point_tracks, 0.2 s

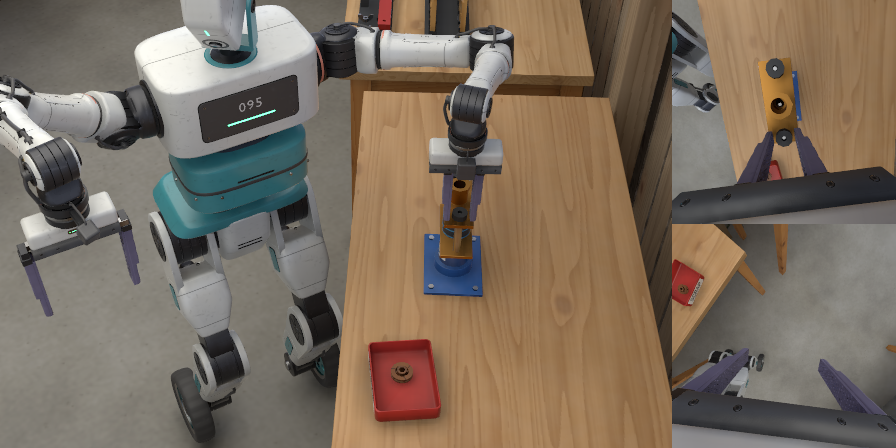R -380 102 1484, 2 71 70, -89 33 -31, 128. L 236 -22 1822, 2 71 70, 100 2 -5, 38. Camera 2301, -2 -71 -70
0: (73.5, 234.7, 1.400)
1: (135.6, 272.4, 1.507)
2: (43.0, 306.1, 1.462)
10: (463.5, 163.9, 1.737)
11: (474.2, 211.8, 1.820)
12: (443.5, 211.2, 1.823)

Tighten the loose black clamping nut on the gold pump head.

0: (73.5, 234.7, 1.400)
1: (135.7, 272.5, 1.507)
2: (43.1, 306.1, 1.462)
10: (463.5, 163.9, 1.738)
11: (472.7, 207.7, 1.828)
12: (444.9, 215.4, 1.815)
